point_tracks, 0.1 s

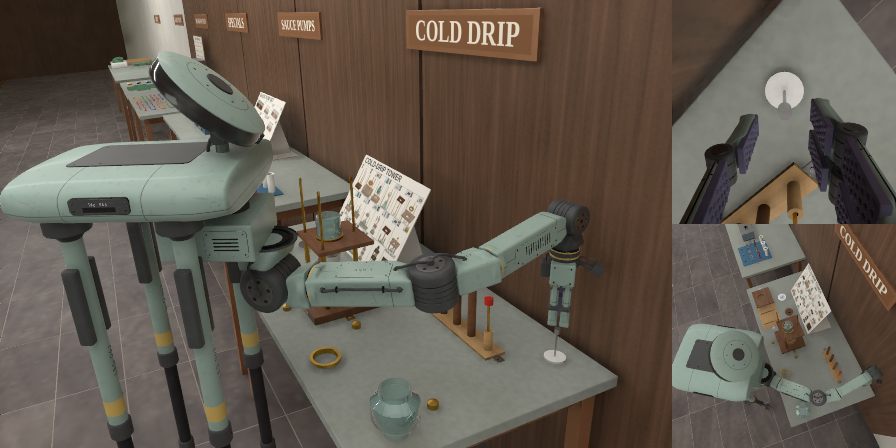R 528 212 1317, 7 93 37, -37 37 -85, 40. Base. Camera 854, -7 -92 -38
0: (562.0, 267.0, 1.272)
1: (558.2, 306.0, 1.342)
2: (557.4, 318.9, 1.291)
base: (0.000, 0.000, 0.000)

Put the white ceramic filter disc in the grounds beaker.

0: (561.8, 267.7, 1.273)
1: (558.2, 306.8, 1.343)
2: (557.4, 319.7, 1.292)
